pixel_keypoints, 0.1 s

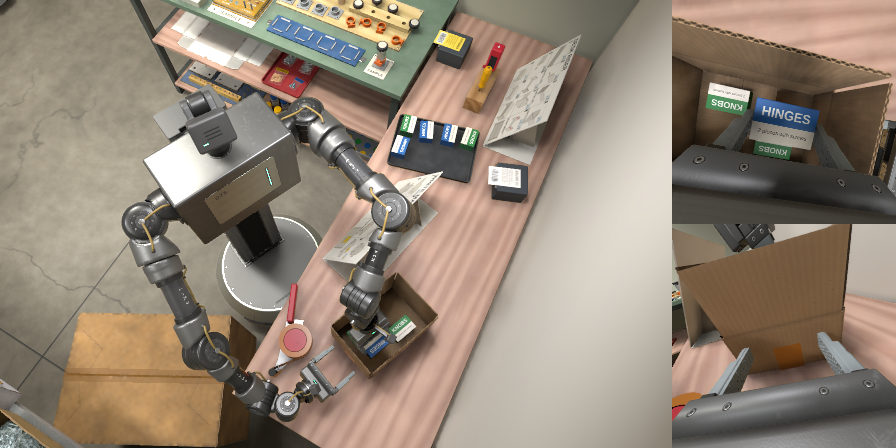R 15 429 1422, 75 -49 44, 64 70 -31, 90. L 118 358 1391, 23 61 76, -78 58 -22, 79. Base. Camera 2342, -2 -38 -92

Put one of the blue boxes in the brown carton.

R474741500493683500515725500 L531655542527693540549666538 B500500500
